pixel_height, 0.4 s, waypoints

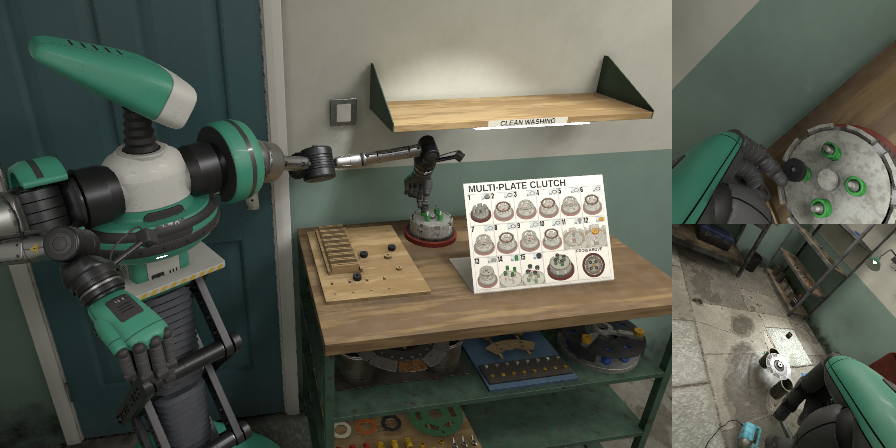R -252 523 566, 10 99 -9, 80 -13 -58, 5, tips 15 32 125, 16 61 126, 7 43 74, -10 40 66, -21 39 59. L 275 689 1522, 1 98 -20, 11 -20 -97, 26, tips 15 -18 125, 14 -73 125, 7 -44 74, -10 -40 66, -21 -39 60. Base. Camera 801, 0 44 90, 100 0 0

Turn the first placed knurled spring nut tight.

R155378277500500499501t500500500i501500500m500500500r500500500l500500500 L425204111500500500502t501500500i501496501m500500500r500500500l500500500 B500500500
